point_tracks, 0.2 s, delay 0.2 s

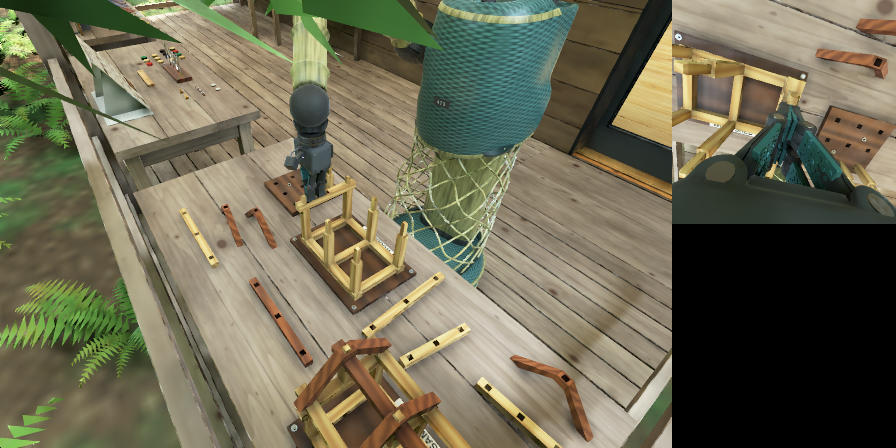R -54 -82 907, 0 73 69, -58 -56 59, 0. Base. Camera 743, 0 -72 -69
0: (311.5, 150.4, 0.824)
1: (316.0, 193.1, 0.901)
2: (311.7, 189.1, 0.913)
base: (0.000, 0.000, 0.000)

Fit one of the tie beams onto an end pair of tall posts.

0: (311.3, 147.4, 0.818)
1: (319.0, 193.5, 0.886)
2: (308.6, 183.9, 0.915)
